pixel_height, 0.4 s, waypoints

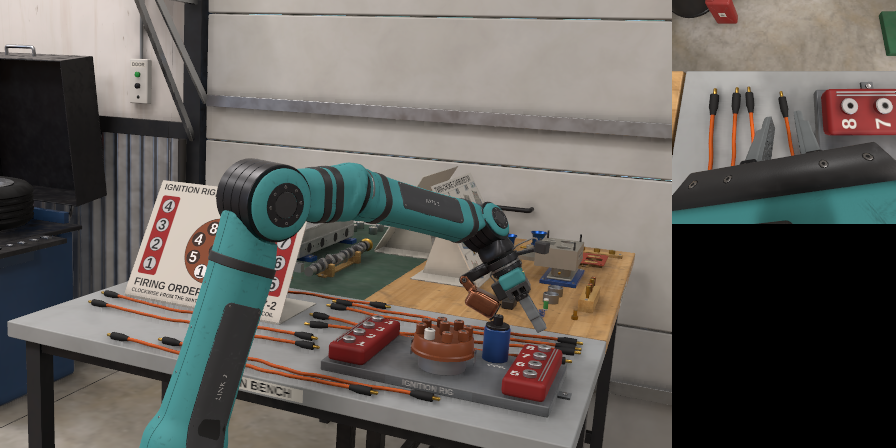R 430 464 1500, 53 81 -25, -23 -14 -96, 28. Base. Camera 539, 1 18 98, 100 -5 0

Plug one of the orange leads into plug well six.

R555353019500499500496
